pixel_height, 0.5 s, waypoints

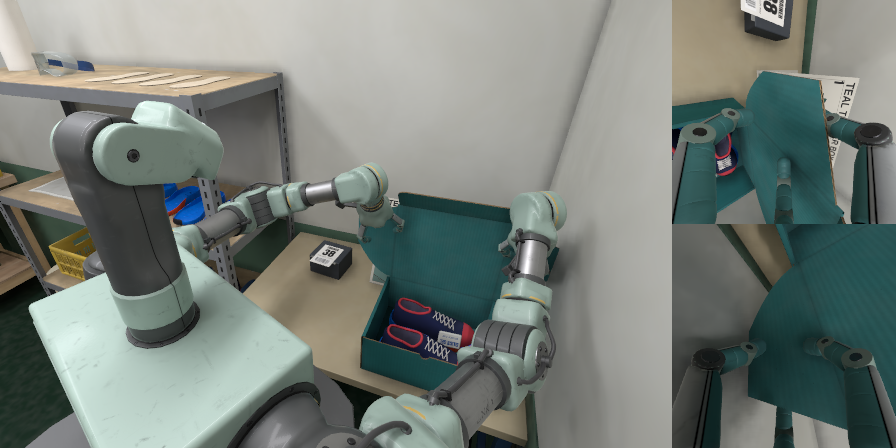R 467 504 701, 38 78 50, -27 -42 86, 49, tips 0 -32 147, 29 16 146, -29 17 147. L 118 502 841, 23 80 56, -23 -51 83, 75, tips 0 45 147, 40 -23 147, -39 -23 147. Base. Camera 800, 0 51 86, 100 1 0

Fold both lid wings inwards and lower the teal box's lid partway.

R529257299514537507485t500511499i492495499m502499499 L379227303488461474500t500500500i500500501m499501500 B500500500
